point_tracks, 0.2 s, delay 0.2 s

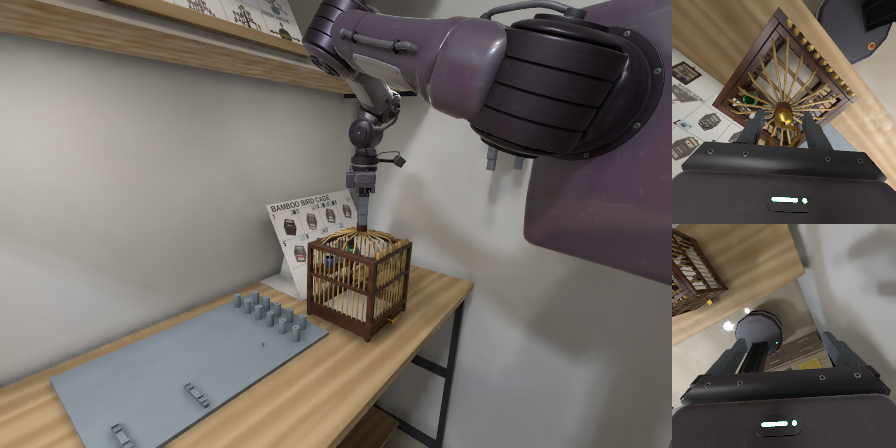R 458 -159 900, -4 96 27, 86 -10 50, 110. L 67 -18 854, -3 96 28, -1 28 -96, 54. Base. Camera 487, 4 -96 -27
0: (512.1, 118.0, 0.868)
1: (488.9, 164.8, 0.868)
2: (518.2, 164.0, 0.932)
10: (363.3, 169.3, 0.820)
11: (362.1, 220.1, 0.818)
12: (360.1, 212.6, 0.890)
base: (0.000, 0.000, 0.000)

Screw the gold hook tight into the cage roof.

0: (512.2, 118.0, 0.868)
1: (489.1, 164.8, 0.868)
2: (518.3, 164.0, 0.932)
10: (363.3, 169.2, 0.820)
11: (372.7, 219.0, 0.830)
12: (349.8, 213.4, 0.878)
